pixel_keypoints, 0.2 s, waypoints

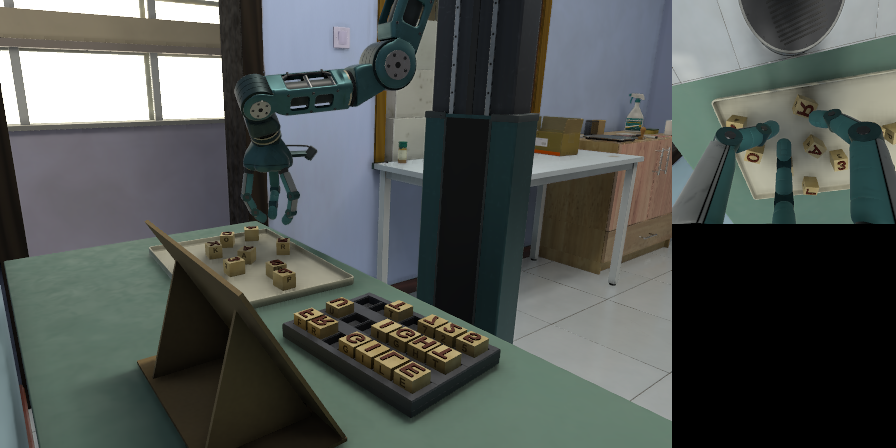R -134 -20 1021, 0 97 26, -12 26 -96, 32, tips 0 -15 153, 36 21 152, -14 8 152. Base. Camera 332, 1 -96 -27

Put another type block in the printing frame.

R424404550431484548421493551t500500500i500501500m500500500 B500500500
